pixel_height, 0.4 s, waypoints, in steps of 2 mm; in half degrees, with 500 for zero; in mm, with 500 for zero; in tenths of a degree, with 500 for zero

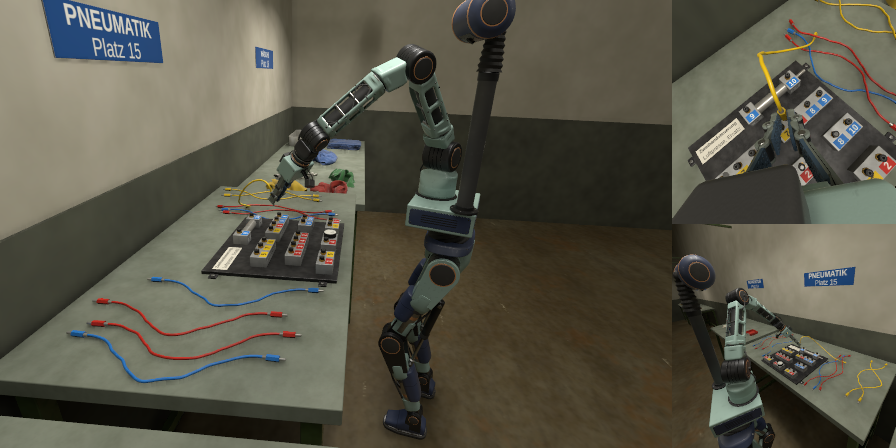R -188 397 1194, -48 79 38, 54 -7 84, 12. Base. Camera 1445, 2 38 93, 100 -4 0

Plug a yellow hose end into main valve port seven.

R272209503502503515488
